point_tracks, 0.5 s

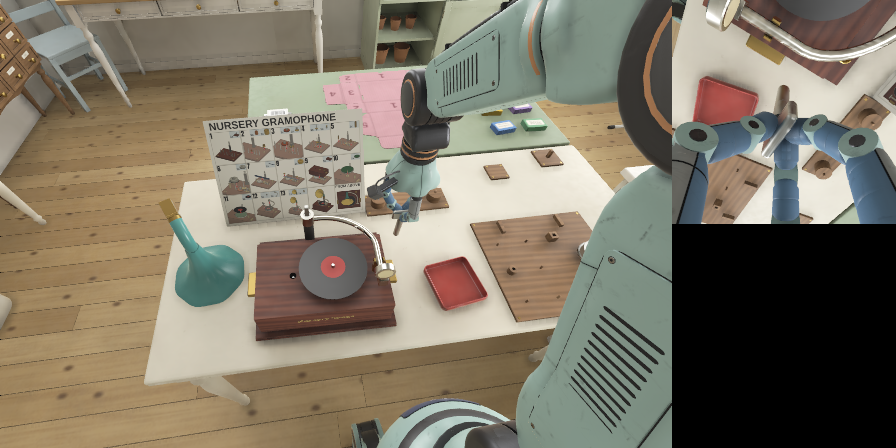R 134 -26 633, 0 59 81, -12 -80 59, 3, tips 0 -13 146, 5 5 144, -6 5 143. Base. Head -8 54. Camera 759, 0 -59 -81
0: (413.5, 166.0, 0.537)
1: (403.0, 214.4, 0.627)
2: (400.2, 205.7, 0.640)
3: (0.000, -0.013, 0.146)
4: (0.005, 0.005, 0.144)
5: (-0.006, 0.005, 0.143)
base: (0.000, 0.000, 0.000)
head: (-0.142, 0.943)

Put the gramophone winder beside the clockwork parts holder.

0: (478.9, 170.2, 0.595)
1: (461.4, 215.3, 0.682)
2: (456.4, 204.7, 0.700)
3: (0.000, 0.007, 0.134)
4: (-0.016, -0.009, 0.127)
5: (0.013, -0.008, 0.128)
head: (-0.144, 0.943)
